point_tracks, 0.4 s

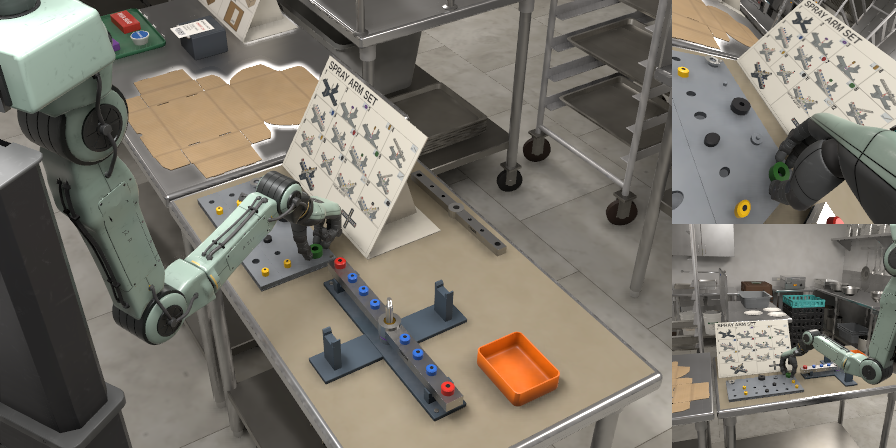R -46 48 1920, 5 78 62, 55 -54 64, 30, tips 20 32 149, 31 80 150, 8 81 150, -13 48 79. Base. Camera 1265, -4 -78 -62
0: (310.0, 201.0, 1.845)
1: (307.1, 251.9, 1.904)
2: (320.0, 239.1, 1.935)
3: (0.020, 0.032, 0.149)
4: (0.031, 0.080, 0.150)
5: (0.008, 0.081, 0.150)
6: (-0.013, 0.048, 0.079)
base: (0.000, 0.000, 0.000)

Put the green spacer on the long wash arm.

0: (310.0, 201.9, 1.846)
1: (309.7, 250.1, 1.911)
2: (317.6, 242.3, 1.931)
3: (0.020, 0.035, 0.149)
4: (0.031, 0.074, 0.150)
5: (0.008, 0.078, 0.149)
